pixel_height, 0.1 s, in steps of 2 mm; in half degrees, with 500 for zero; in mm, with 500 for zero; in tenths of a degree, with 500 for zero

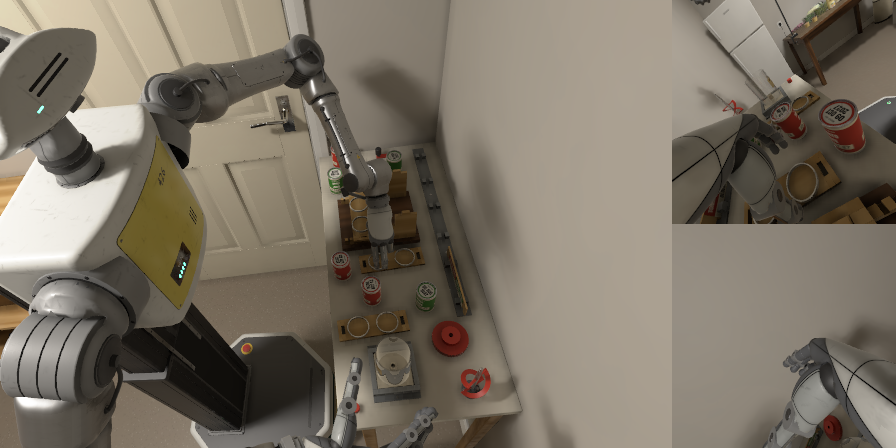R 12 628 165, 54 -1 84, 78 38 -49, 104, tips 9 -10 133, 25 112 135, 7 113 135, -11 113 131. L 10 1027 660, 0 100 -2, -11 2 99, 79, tips 11 -3 134, 26 -98 135, 6 -99 135, -11 -43 71. Base. Camera 1894, -9 80 60, 99 11 0

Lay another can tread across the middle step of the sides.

R391391633500500500500 L377254423500500500499t500500500i500500500m500500500r500500499 B500500500
